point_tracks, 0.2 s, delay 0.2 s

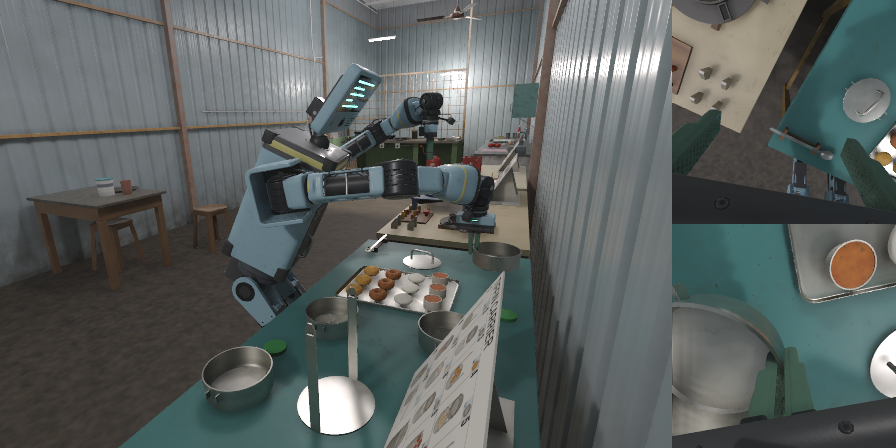R 439 85 1178, 3 96 28, -91 -9 41, 4. L 382 -283 1510, 3 96 28, -18 28 -94, 110. Base. Camera 534, -3 -96 -28
0: (475.1, 213.3, 1.144)
1: (476.1, 250.0, 1.173)
2: (468.3, 249.1, 1.183)
10: (429.5, 123.7, 1.476)
11: (429.2, 155.8, 1.448)
12: (427.5, 152.4, 1.571)
base: (0.000, 0.000, 0.000)

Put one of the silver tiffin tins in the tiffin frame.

0: (475.7, 203.8, 1.135)
1: (476.2, 241.0, 1.165)
2: (469.5, 240.3, 1.173)
10: (429.5, 123.7, 1.476)
11: (429.2, 155.8, 1.449)
12: (427.5, 152.4, 1.571)
